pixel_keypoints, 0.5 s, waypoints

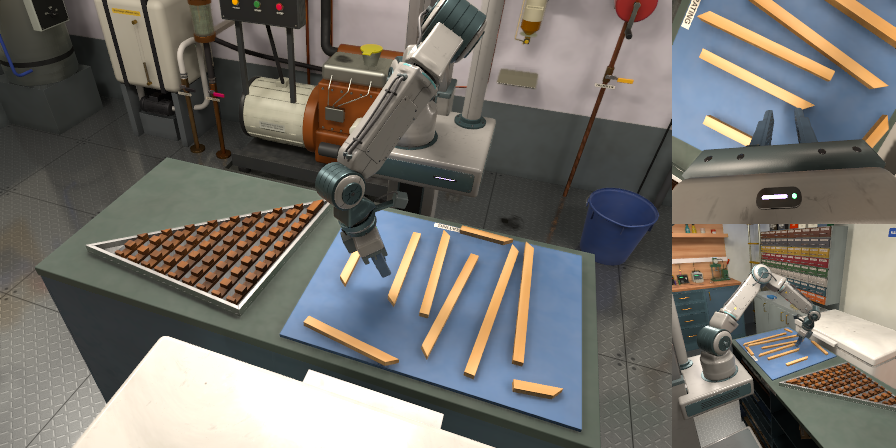R 94 82 1025, 39 67 64, 19 62 -76, 30. Base. Camera 791, 0 -77 -63

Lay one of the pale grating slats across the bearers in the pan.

R620535452615569470636588480 B500500500
